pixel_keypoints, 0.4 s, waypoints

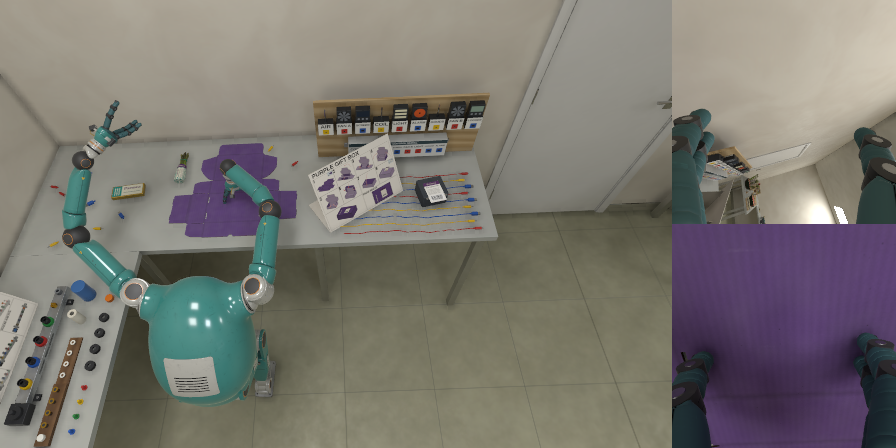R -462 -121 2051, 3 54 84, -100 4 1, 126, tips 0 -75 145, 12 74 147, -12 74 147. L -803 -418 1631, 60 -78 18, -6 -27 -96, 126, tips 0 75 145, 12 -74 147, -12 -74 147. Base. Camera 1646, -4 -55 -83

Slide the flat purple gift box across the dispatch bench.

R398440504418462503391464504t500505502i500498501m500500500 L273372505294325534304366521 B500500500
